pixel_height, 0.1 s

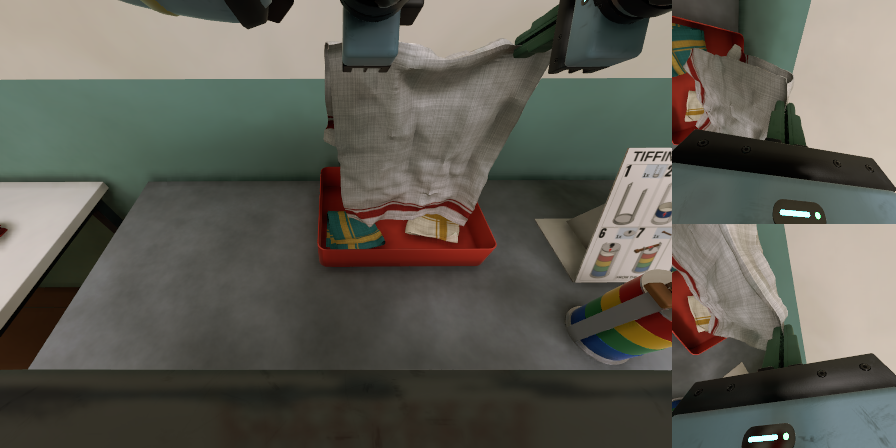R 245 119 385, 0 62 79, -1 -79 62, 3. L 29 115 379, -1 61 80, 0 -80 61, 2. Base. Head 0 52. Camera 561, 0 79 62, 100 0 0

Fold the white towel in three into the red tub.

R534048443500500500503 L360045447500500500498 B500500500
